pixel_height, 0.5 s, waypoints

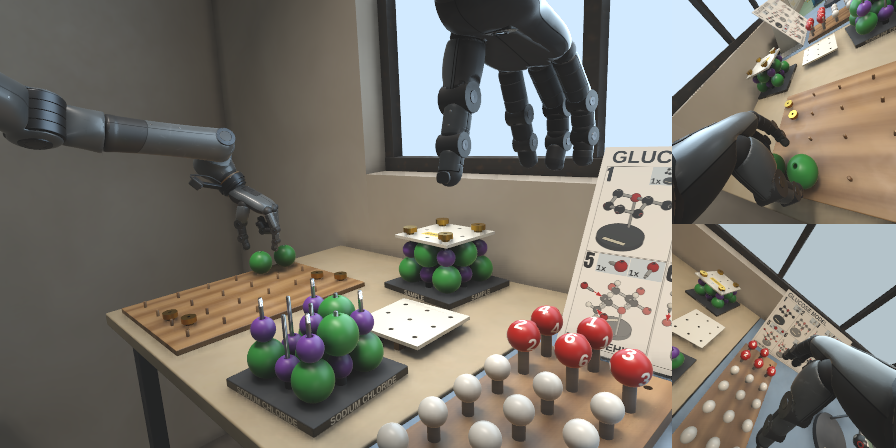R 127 37 380, 0 100 0, 80 0 60, 96, tips 17 -13 122, 29 106 123, 6 107 125, -18 107 121. L -188 251 1054, 1 100 0, -97 1 24, 36, tips 17 -10 124, 27 -82 125, 6 -44 75, -13 -41 67. Base. Camera 329, -2 20 98, 100 8 0

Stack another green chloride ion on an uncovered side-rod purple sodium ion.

R499158293 L260250060500500500498t500498500i500502500m500500500r500500500 B500500500
